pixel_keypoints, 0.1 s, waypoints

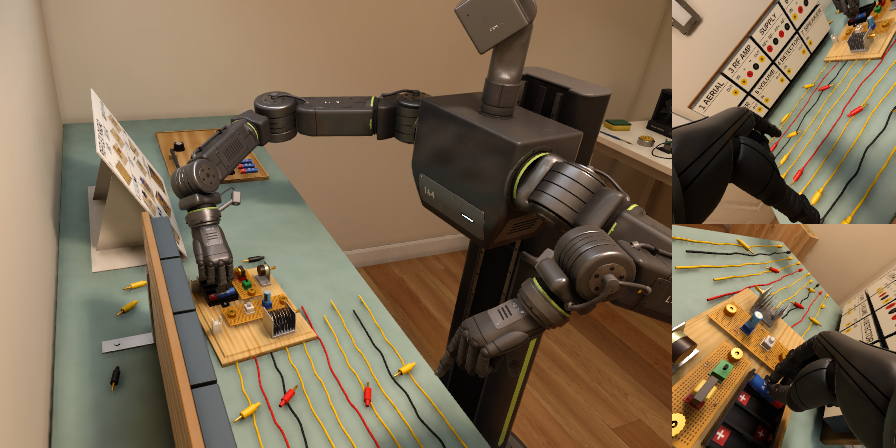R -219 114 1055, -7 87 48, 48 45 -75, 0, tips 14 35 104, 20 46 105, 6 47 106, -8 34 56, -18 33 50. L 182 189 719, -8 87 48, 99 3 11, 60, tips 13 11 103, 13 -88 104, 5 -36 62, -9 -33 56, -18 -33 51. Base. Camera 679, 8 -87 -48

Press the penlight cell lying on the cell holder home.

R391519517390594518395604514t499497500i499501499m500500499r500500500l501500499 L659605500666717499611716500t501499500i500499500m500500501r500500500l500500500 B500501500
